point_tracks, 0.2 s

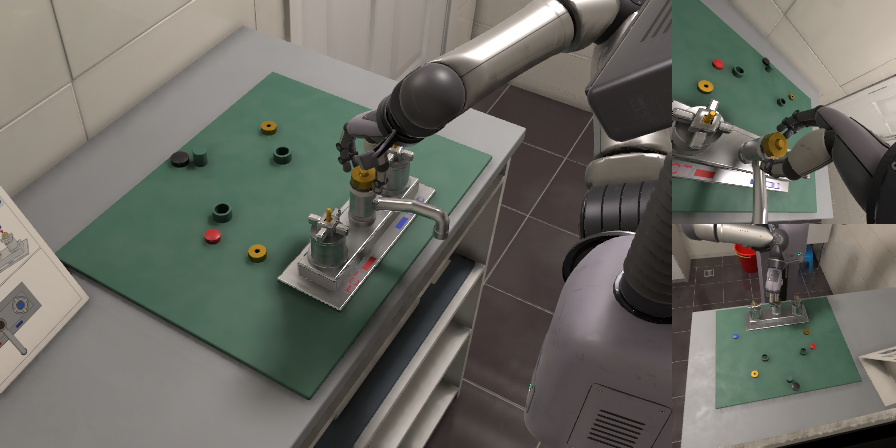R 37 -65 1040, -1 71 71, -57 -58 58, 42, tips 12 12 104, 20 67 105, 5 66 105, -8 34 52. Camera 815, 1 -70 -71
0: (366.6, 97.4, 0.956)
1: (377.9, 186.5, 1.022)
2: (349.4, 160.3, 1.058)
3: (0.012, 0.012, 0.104)
4: (0.020, 0.067, 0.105)
5: (0.005, 0.066, 0.105)
6: (-0.008, 0.034, 0.052)

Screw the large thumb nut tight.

0: (367.0, 97.8, 0.956)
1: (386.4, 179.4, 1.033)
2: (341.0, 166.3, 1.050)
3: (0.013, 0.011, 0.104)
4: (0.020, 0.068, 0.105)
5: (0.005, 0.067, 0.105)
6: (-0.008, 0.034, 0.055)
